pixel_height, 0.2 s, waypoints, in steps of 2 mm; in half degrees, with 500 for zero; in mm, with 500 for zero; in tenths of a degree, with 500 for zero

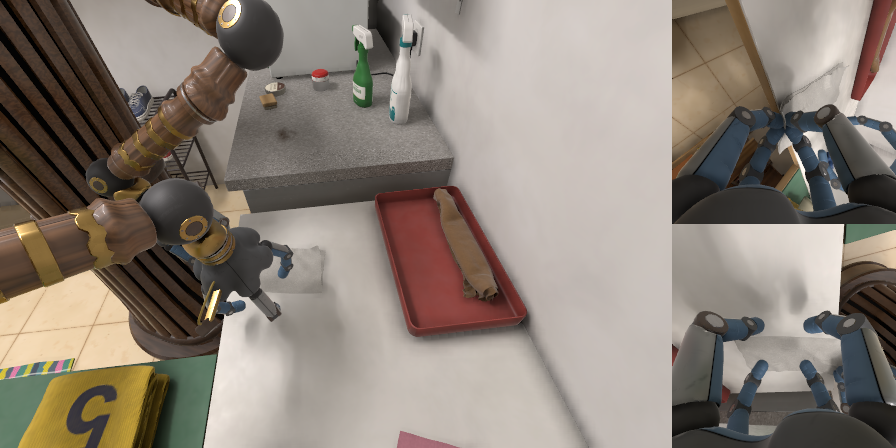R -178 537 326, 11 97 20, -60 -9 79, 82, tips 0 -51 179, 51 0 179, 0 50 179, -51 0 179. L -295 583 453, 70 69 -20, 66 -49 57, 5, tips 0 14 175, 11 -1 173, 1 -11 174, -11 4 173. Base. Camera 1419, -4 74 68, 100 5 0

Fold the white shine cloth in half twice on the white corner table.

R256289441509510496483t500510500i488500500m500489500r512500500 L225251419498500512495t500488493i483501489m499518489r517496489 B500500500
